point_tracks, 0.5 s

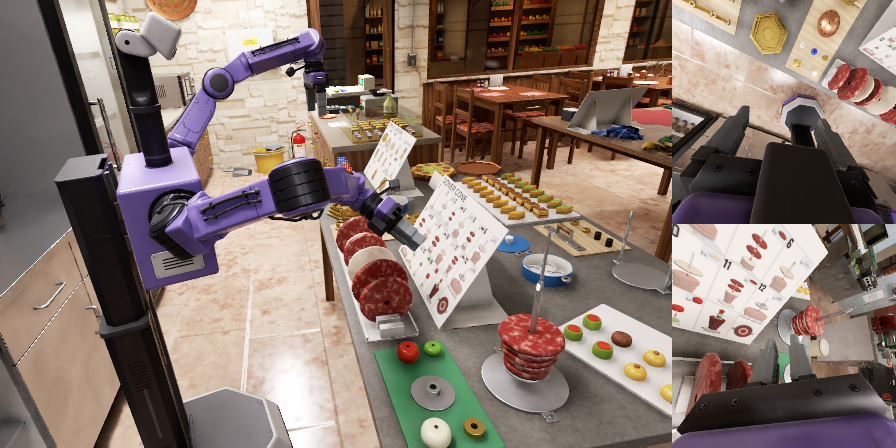R 193 44 992, 77 63 -14, 22 -47 -85, 19. L -67 -398 1431, 6 91 42, 39 37 -85, 94. Base. Camera 693, -6 -91 -42
0: (376.4, 210.1, 1.009)
1: (412.2, 244.5, 1.008)
2: (418.5, 237.5, 0.975)
10: (312.8, 71.8, 1.380)
11: (321.5, 110.7, 1.383)
12: (310.1, 106.3, 1.479)
base: (0.000, 0.000, 0.000)

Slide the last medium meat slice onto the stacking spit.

0: (353.5, 186.4, 1.108)
1: (379.3, 221.8, 1.131)
2: (384.4, 219.4, 1.094)
10: (312.8, 71.9, 1.381)
11: (321.4, 110.7, 1.383)
12: (310.1, 106.4, 1.479)
